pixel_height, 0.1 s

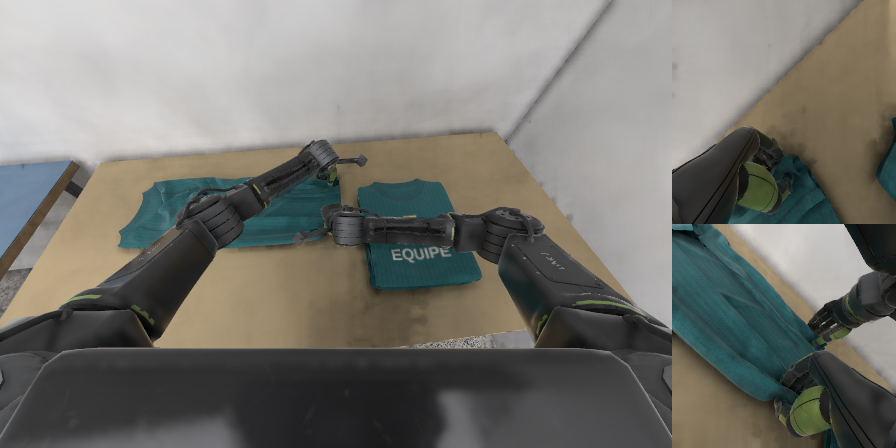R -16 580 345, 0 100 5, -26 -5 96, 5, tips 17 44 120, 21 62 123, 4 65 123, -13 65 121, -28 67 109. L -20 582 537, -1 100 -5, 0 -5 -100, 3, tips 17 -45 119, 21 -62 123, 4 -64 123, -13 -65 122, -27 -67 110. Base. Head 0 57. Camera 596, 0 84 54, 100 0 0

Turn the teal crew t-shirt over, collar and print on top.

R330229015500500500496t501512495i499490497m500496499r500498500l500498500 L329183015500500500497t501490496i500508498m500503499r500503500l500503500 B500500500 E500500
